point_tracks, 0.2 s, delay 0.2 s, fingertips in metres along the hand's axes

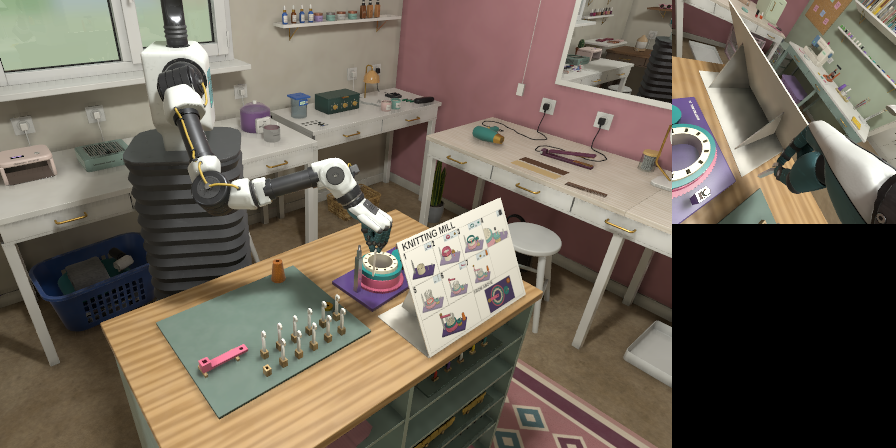R 102 61 1187, 1 88 48, 95 15 -29, 0, tips 15 39 124, 16 54 125, 7 45 62, -10 43 56, -22 41 51. Base. Camera 1672, 2 -86 -51
0: (376.5, 204.6, 1.129)
1: (371.1, 246.2, 1.190)
2: (378.7, 247.5, 1.184)
3 thumb: (0.015, 0.039, 0.124)
4 index: (0.016, 0.054, 0.125)
5 middle: (0.007, 0.045, 0.062)
6 ring: (-0.010, 0.043, 0.056)
7 little: (-0.022, 0.041, 0.051)
base: (0.000, 0.000, 0.000)

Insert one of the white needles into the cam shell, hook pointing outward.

0: (377.4, 195.6, 1.197)
1: (372.8, 235.6, 1.256)
2: (380.1, 235.0, 1.258)
3 thumb: (0.016, 0.048, 0.121)
4 index: (0.017, 0.046, 0.123)
7 little: (-0.021, 0.041, 0.051)
